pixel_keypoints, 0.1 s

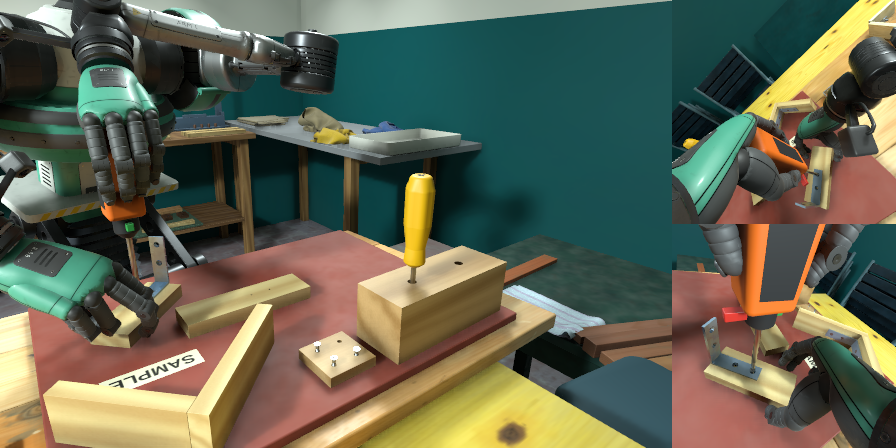R -256 115 514, 13 76 64, 98 -3 -17, 58, tips 15 10 124, 24 83 126, 7 83 125, -10 40 66, -22 39 59. L -258 -43 506, -1 95 32, -49 -28 82, 35, tips 18 -24 124, 21 -75 125, 3 -73 125, -13 -72 121, -28 -71 109. Base. Camera 312, 0 -94 -33

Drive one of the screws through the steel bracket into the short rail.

R229536497253645498312647498i500500500m500500500r500500500l500500500 L264302508279455497281468522t502457480i500522494m501515495r501503499l500500500 B500500500
